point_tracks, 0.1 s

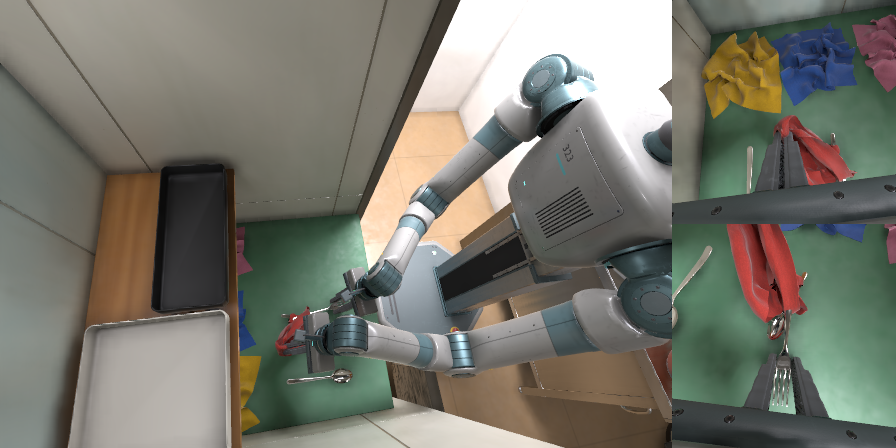R 1 252 1020, -46 45 76, -29 -89 35, 24. L -125 332 877, -60 38 71, -13 -92 38, 3. Base. Camera 1850, 12 -40 -91
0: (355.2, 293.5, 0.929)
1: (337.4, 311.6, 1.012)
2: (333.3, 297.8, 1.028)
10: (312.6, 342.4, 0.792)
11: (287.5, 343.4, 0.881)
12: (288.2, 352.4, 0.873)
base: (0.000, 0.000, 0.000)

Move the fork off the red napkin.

0: (357.7, 292.5, 0.930)
1: (338.6, 307.0, 1.017)
2: (336.7, 300.5, 1.025)
10: (311.1, 342.1, 0.794)
11: (286.2, 343.1, 0.883)
12: (286.9, 352.3, 0.875)
